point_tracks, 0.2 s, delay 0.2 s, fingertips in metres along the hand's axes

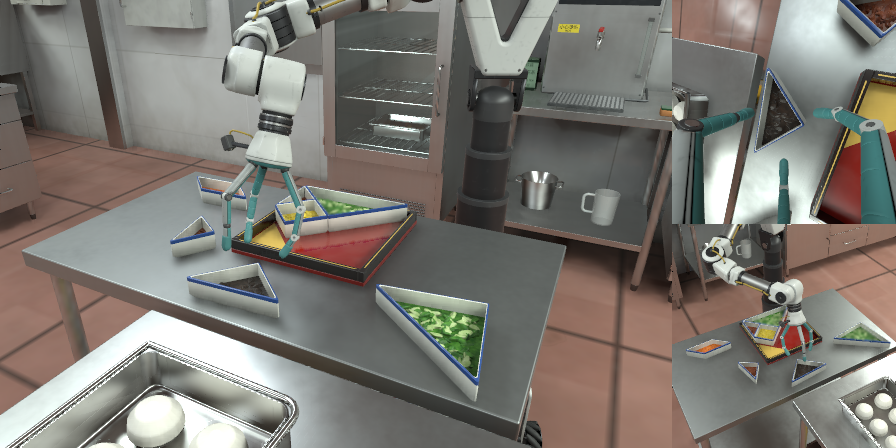R -149 37 936, -20 97 13, 65 3 76, 101, tips 0 -57 199, 49 28 199, -49 28 199. Base. Camera 531, -1 -90 -44
0: (264.3, 178.2, 0.920)
1: (225.2, 243.5, 0.890)
2: (276.9, 243.3, 0.982)
3 thumb: (0.000, -0.057, 0.199)
4 index: (0.049, 0.028, 0.199)
5 middle: (-0.049, 0.028, 0.199)
base: (0.000, 0.000, 0.000)

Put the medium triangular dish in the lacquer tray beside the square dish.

0: (259.9, 182.1, 0.904)
1: (220.0, 248.6, 0.871)
2: (271.8, 248.3, 0.966)
3 thumb: (0.000, -0.058, 0.199)
4 index: (0.050, 0.029, 0.199)
